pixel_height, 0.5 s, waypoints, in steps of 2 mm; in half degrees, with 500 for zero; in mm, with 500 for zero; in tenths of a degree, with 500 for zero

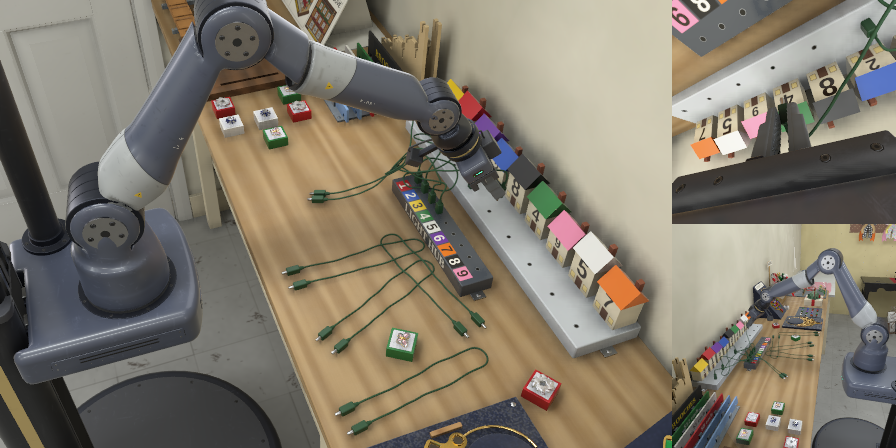R 272 851 965, 56 83 10, -17 0 99, 11. Base. Camera 1848, 0 70 72, 100 0 0

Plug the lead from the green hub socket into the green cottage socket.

R509201485503500481489 B500500500
